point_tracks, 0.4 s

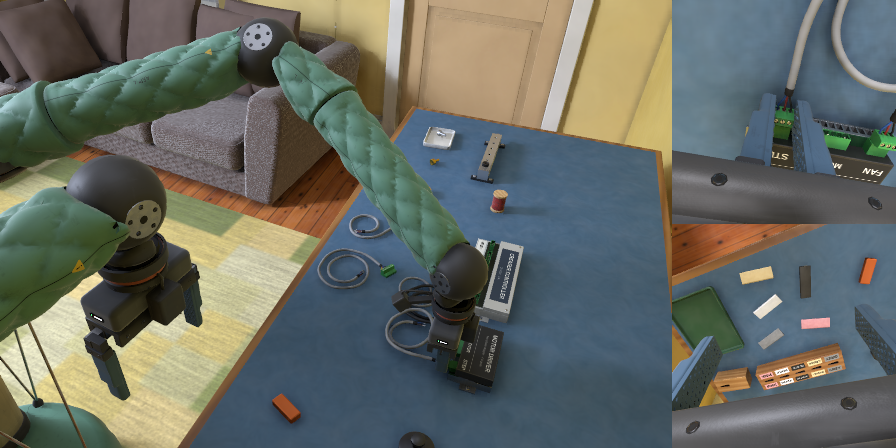R -205 145 637, -1 79 61, 48 -53 70, 110. L 189 239 971, 1 80 60, 38 -56 74, 15. Camera 809, 1 -79 -61
0: (135.9, 271.8, 0.564)
1: (114.4, 390.1, 0.592)
2: (194.6, 312.5, 0.683)
10: (450.6, 310.9, 0.898)
11: (444.9, 351.6, 0.984)
12: (440.1, 366.3, 0.958)

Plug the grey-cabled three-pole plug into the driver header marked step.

0: (136.1, 272.2, 0.564)
1: (114.8, 390.4, 0.592)
2: (194.9, 312.7, 0.683)
10: (452.5, 311.9, 0.898)
11: (446.4, 355.7, 0.977)
12: (443.7, 364.1, 0.963)
